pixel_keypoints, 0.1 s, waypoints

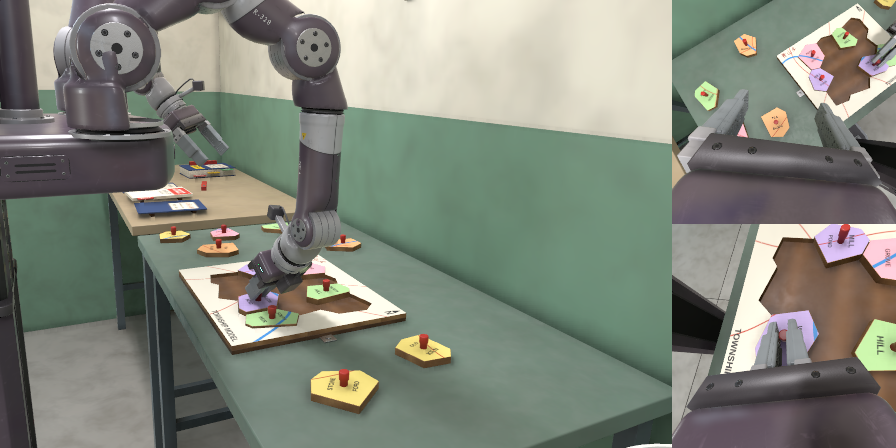R -146 122 1059, -51 52 69, 73 -17 66, 13. L -293 -166 1341, 66 75 9, -29 36 -89, 94. Base. Camera 431, 2 -97 -25

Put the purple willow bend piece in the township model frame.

R450555499417603504426599496 L341336500364403500387385500 B500500500
